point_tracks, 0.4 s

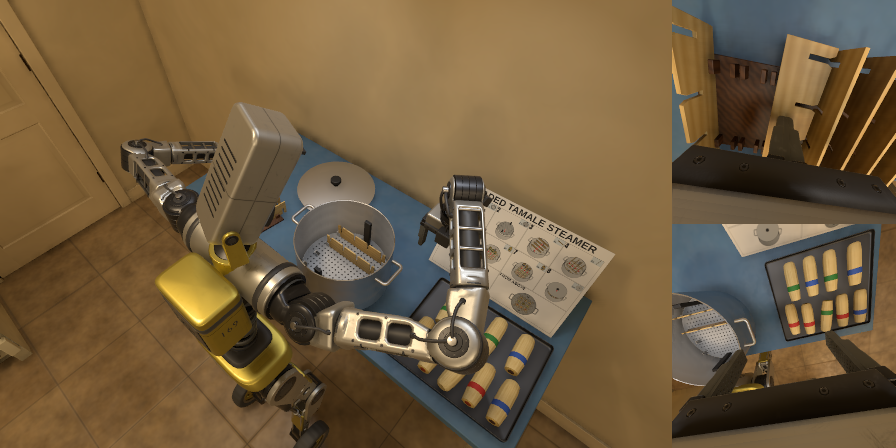R 253 69 919, 2 63 77, 75 51 -43, 110. L -355 -111 1486, 1 64 77, 59 62 -52, 0. Base. Camera 1109, -2 -64 -77
0: (454.3, 219.5, 0.826)
1: (419.8, 237.8, 0.947)
2: (467.8, 267.8, 0.891)
10: (234.6, 170.1, 1.393)
11: (242.5, 195.1, 1.480)
12: (240.1, 192.1, 1.491)
base: (0.000, 0.000, 0.000)

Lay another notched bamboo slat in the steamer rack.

10: (232.1, 167.9, 1.407)
11: (240.1, 192.9, 1.494)
12: (237.7, 189.9, 1.504)
